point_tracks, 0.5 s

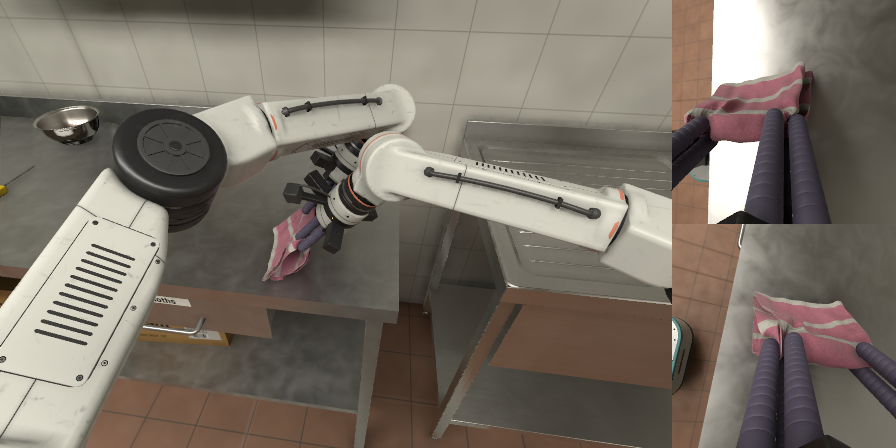R -59 32 649, -56 47 68, -62 -78 2, 8. L -51 -29 721, -59 69 43, -3 -54 84, 8. Camera 1418, 0 -76 -65
0: (340.4, 208.6, 0.567)
1: (308.4, 246.2, 0.648)
2: (299.1, 234.3, 0.649)
10: (344.8, 165.6, 0.670)
11: (310.5, 205.9, 0.733)
12: (310.1, 212.8, 0.710)

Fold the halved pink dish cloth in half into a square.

0: (300.9, 166.8, 0.520)
1: (280.1, 215.5, 0.606)
2: (270.6, 205.5, 0.608)
10: (312.3, 127.4, 0.623)
11: (285.8, 178.7, 0.688)
12: (284.4, 184.0, 0.667)
